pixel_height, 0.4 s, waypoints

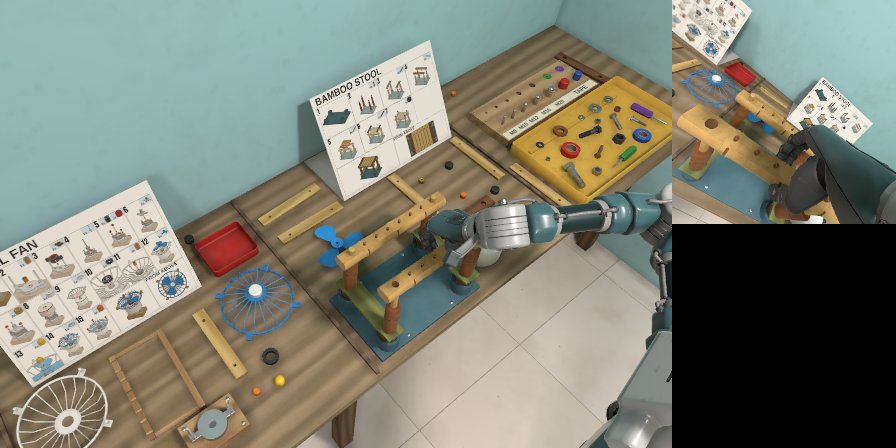R 213 924 629, 0 100 2, -60 -1 80, 28, tips 16 21 124, 24 64 125, 6 64 125, -10 40 60, -20 38 54. Base. Camera 1181, 0 80 61, 100 0 0

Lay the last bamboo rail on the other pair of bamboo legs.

R438254252500499500485t503533489i497483494m499484493r500500499l501500500 B500500500
